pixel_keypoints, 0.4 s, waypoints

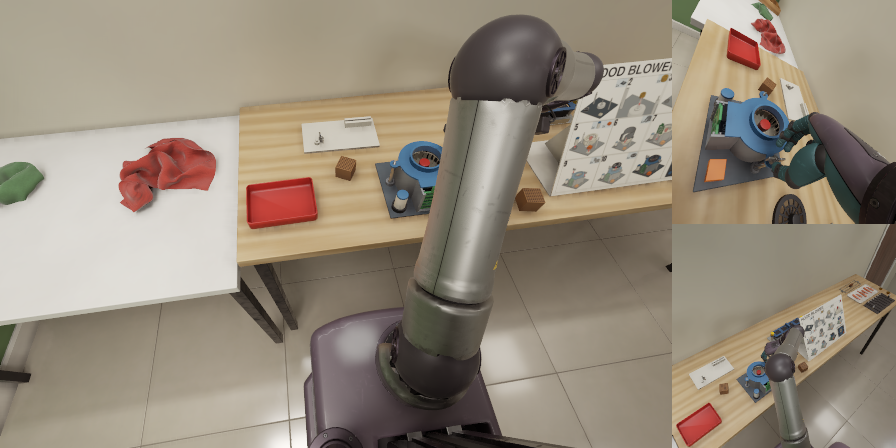R 296 -184 722, -5 49 87, -92 -36 15, 23, tips 15 28 124, 24 66 125, 6 66 125, -10 40 66, -21 40 59. Base. Camera 646, 0 -52 -86

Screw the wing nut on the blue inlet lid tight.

R644332528627395525613390520t500504500i500496500m500494500r500500499l500500499
